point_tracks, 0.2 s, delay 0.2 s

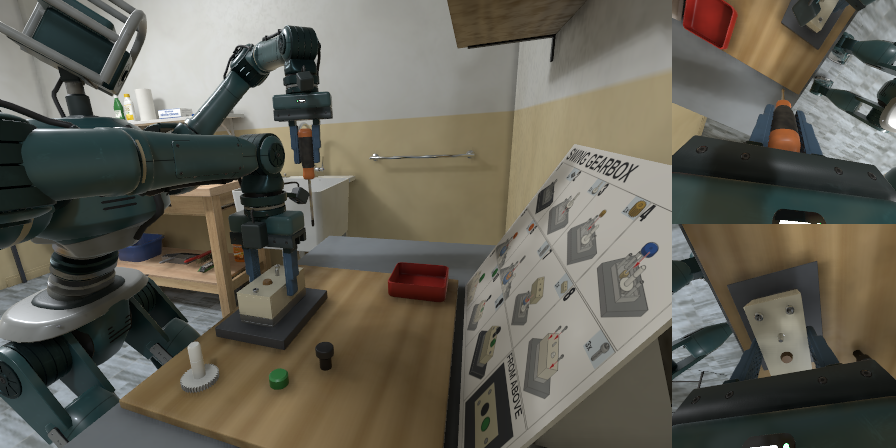R -102 99 560, 6 96 26, 93 4 -36, 57. L -59 -136 696, 6 97 25, -100 4 8, 29. Base. Camera 1159, -6 -96 -26
0: (264.6, 212.2, 0.529)
1: (252.7, 280.9, 0.574)
2: (293.6, 286.0, 0.546)
10: (301.5, 93.8, 0.666)
11: (294.3, 156.9, 0.698)
12: (318.0, 155.6, 0.694)
base: (0.000, 0.000, 0.000)

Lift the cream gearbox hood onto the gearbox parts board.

0: (264.1, 208.5, 0.527)
1: (254.7, 278.0, 0.571)
2: (290.5, 282.2, 0.546)
10: (301.4, 93.6, 0.666)
11: (301.0, 156.4, 0.697)
12: (311.1, 155.8, 0.695)
